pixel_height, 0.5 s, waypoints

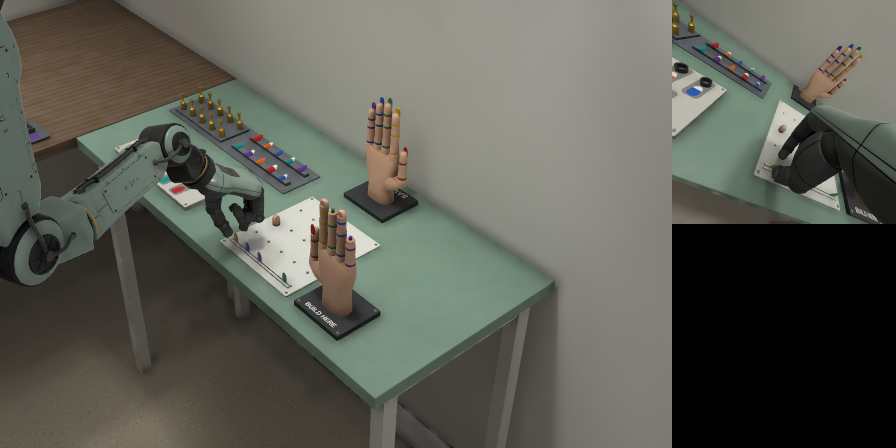R -188 1024 1344, 0 100 0, 85 0 52, 4, tips 20 40 148, 21 73 150, 8 52 90, -13 48 80. Base. Camera 1066, 0 60 80, 100 0 0

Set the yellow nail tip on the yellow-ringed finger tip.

R235230029500500500499t500501500i500498500m499500500r500499500 B500500500
